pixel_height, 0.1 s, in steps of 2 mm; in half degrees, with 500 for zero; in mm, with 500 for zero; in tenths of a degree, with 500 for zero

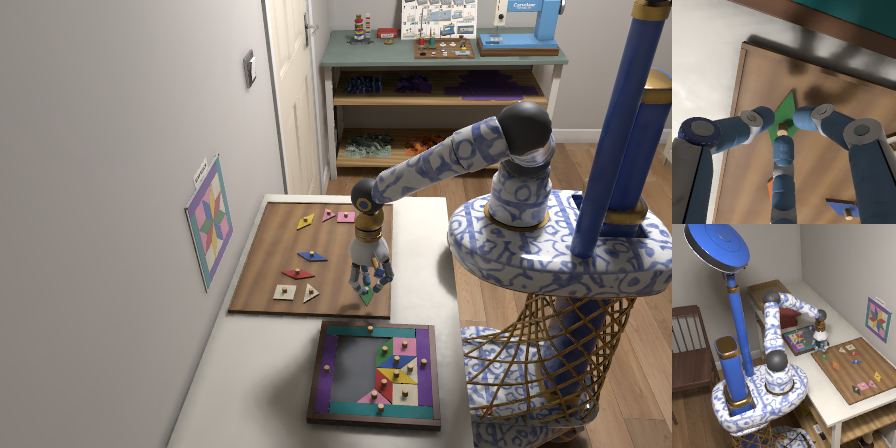R 38 852 923, -1 100 0, -95 -1 32, 19, tips 0 -17 147, 15 9 147, -15 9 147. Base. Camera 1717, -3 59 81, 100 5 0

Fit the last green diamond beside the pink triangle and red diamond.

R366279431501481500501t500501500i500500500m500500500 B500500500
